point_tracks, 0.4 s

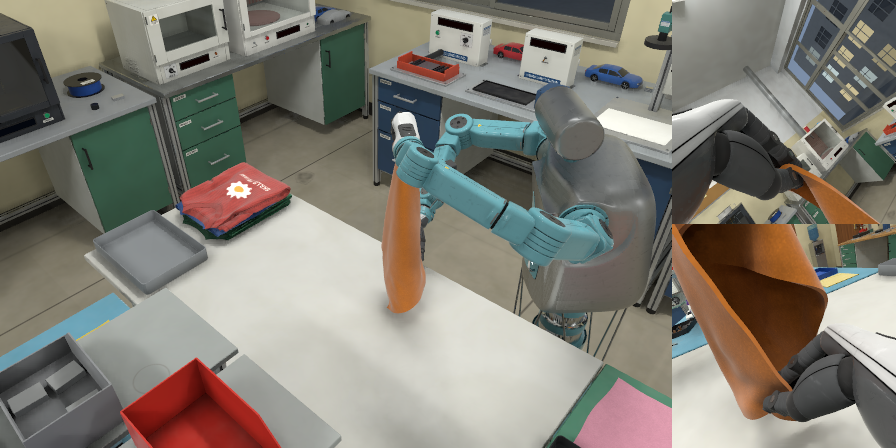R 238 97 1639, 20 90 -39, -98 16 -14, 0, tips 16 36 126, 22 50 125, 4 49 126. L 153 -209 1330, -7 7 100, 13 99 -6, 0, tips 14 -37 125, 21 -48 125, 4 -47 125. Base. Camera 1204, -4 -80 -60
0: (405.6, 219.6, 1.685)
1: (419.1, 255.5, 1.640)
2: (412.6, 256.6, 1.637)
3: (0.016, 0.036, 0.126)
4: (0.022, 0.050, 0.125)
5: (0.004, 0.049, 0.126)
10: (409.3, 123.4, 1.211)
11: (399.7, 139.8, 1.330)
12: (398.5, 131.6, 1.331)
13: (0.014, -0.037, 0.125)
14: (0.021, -0.048, 0.125)
15: (0.004, -0.047, 0.125)
base: (0.000, 0.000, 0.000)

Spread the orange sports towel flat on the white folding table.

0: (414.7, 209.6, 1.682)
1: (424.6, 247.6, 1.650)
2: (417.9, 248.4, 1.650)
3: (0.019, 0.072, 0.109)
4: (0.019, 0.028, 0.114)
5: (0.005, 0.038, 0.119)
10: (398.9, 132.5, 1.202)
11: (388.5, 152.1, 1.319)
12: (386.6, 144.0, 1.321)
13: (0.019, -0.070, 0.109)
14: (0.018, -0.028, 0.115)
15: (0.005, -0.037, 0.119)
